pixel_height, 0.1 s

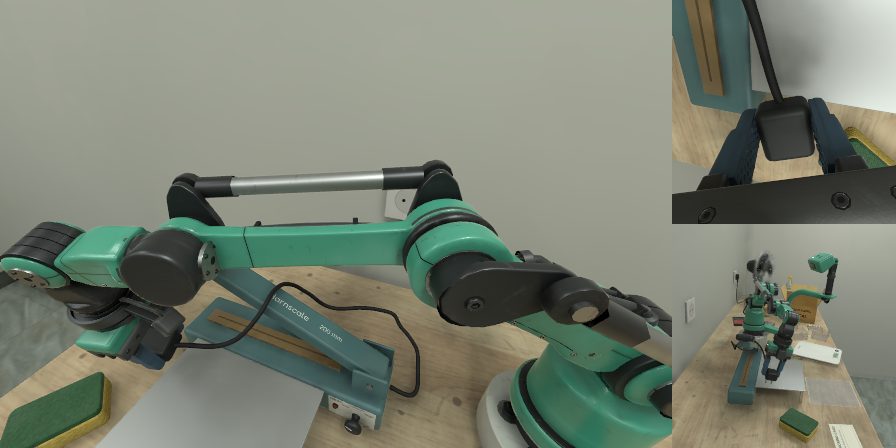R -219 300 204, 1 97 24, -11 24 -96, 35. Camera 409, 0 52 85, 100 0 0

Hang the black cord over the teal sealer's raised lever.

R167340097499505499490
